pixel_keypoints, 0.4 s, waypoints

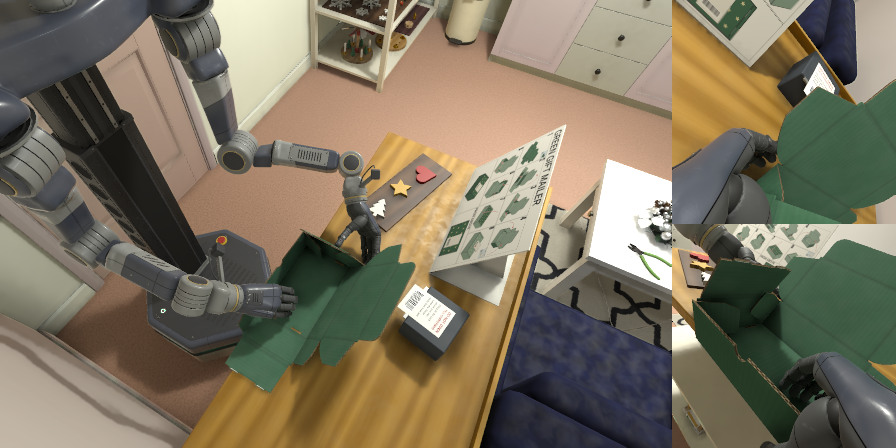R -152 182 967, 14 26 96, 99 -2 -13, 59, tips 15 10 124, 21 83 125, 4 84 125, -12 85 121, -28 87 109. L 50 78 962, -40 84 -36, -77 -52 -37, 96, tips 15 10 121, 21 -101 125, 4 -101 126, -12 -101 122, -28 -101 104. Base. Camera 933, 3 -54 -84

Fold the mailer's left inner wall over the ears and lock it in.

R425603517423607514450608519t501502501i500500500m500500500r498485501 L538493494502535500535568492t503500501i501501500m500500500r500500500l500500500 B500500500
